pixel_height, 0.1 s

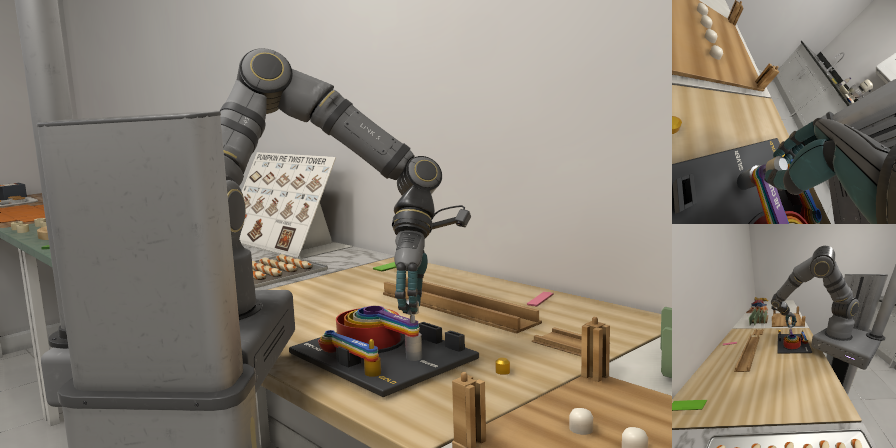R 102 338 1053, -1 100 -3, -38 -4 -93, 16, tips 14 24 104, 18 52 106, 4 53 105. Base. Camera 444, -1 19 98, 100 6 0

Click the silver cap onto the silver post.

R412305101500500500485t501507498i499494498m499498499
